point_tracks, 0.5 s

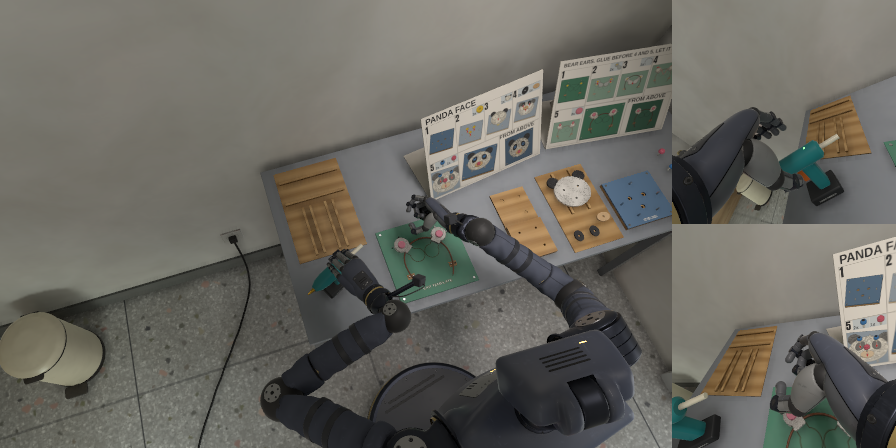R 203 -14 1397, -75 33 57, -10 -91 39, 19, tips 17 23 106, 17 71 108, 7 43 74, -10 40 66, -21 39 60. L 40 116 1272, -21 1 98, 59 80 12, 75, tips 15 -1 124, 21 -92 126, 4 -92 125, -13 -93 122, -27 -93 108. Base. Camera 1440, -1 -40 -92
0: (442.9, 203.2, 1.328)
1: (407.1, 224.2, 1.389)
2: (405.0, 211.8, 1.405)
3: (0.017, 0.023, 0.106)
4: (0.017, 0.071, 0.108)
5: (0.007, 0.043, 0.074)
6: (-0.010, 0.040, 0.066)
7: (-0.021, 0.039, 0.060)
10: (362.7, 271.3, 1.155)
11: (361.1, 281.8, 1.278)
12: (339.6, 252.9, 1.266)
13: (0.015, -0.001, 0.124)
14: (0.021, -0.092, 0.126)
15: (0.004, -0.092, 0.125)
16: (-0.013, -0.093, 0.122)
17: (-0.027, -0.093, 0.108)
base: (0.000, 0.000, 0.000)

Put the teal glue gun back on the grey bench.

0: (442.7, 203.4, 1.328)
1: (406.9, 224.4, 1.389)
2: (404.8, 211.9, 1.405)
3: (0.017, 0.022, 0.107)
4: (0.016, 0.071, 0.107)
6: (-0.010, 0.040, 0.065)
7: (-0.021, 0.039, 0.059)
10: (325.6, 257.0, 1.139)
11: (349.9, 271.2, 1.245)
12: (329.0, 240.8, 1.263)
13: (0.015, -0.002, 0.124)
14: (0.021, -0.093, 0.125)
17: (-0.028, -0.094, 0.108)
